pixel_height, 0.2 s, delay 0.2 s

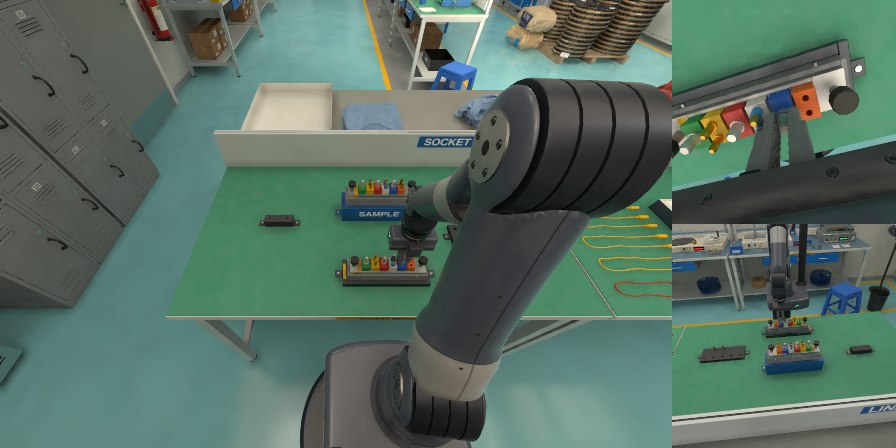R 189 615 367, 0 100 0, 100 0 -1, 10. Base. Head 0 52. Camera 713, 0 78 62, 100 0 0

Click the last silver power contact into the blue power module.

R402261080500499500490 B500500500
